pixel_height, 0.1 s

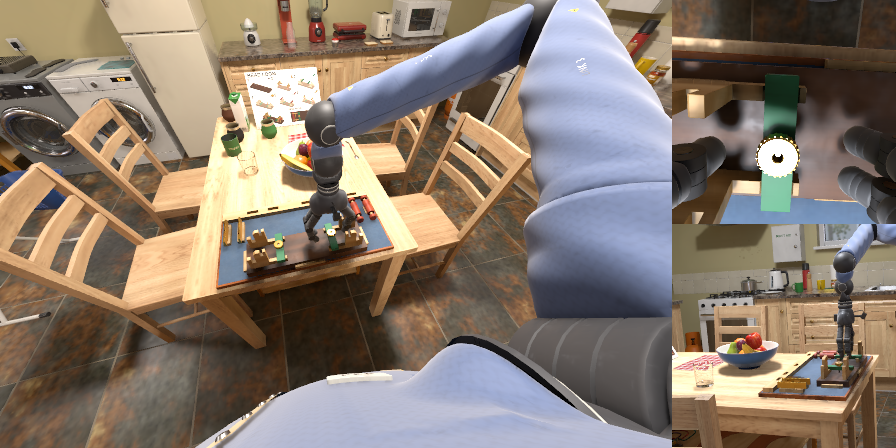R -21 579 468, 0 100 -2, -97 0 -25, 79, tips 0 -52 177, 15 50 178, -15 50 178. Base. Camera 671, 0 76 65, 100 0 0

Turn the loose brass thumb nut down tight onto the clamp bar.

R323231091501499500501t500500500i500500500m500500500 B500500500
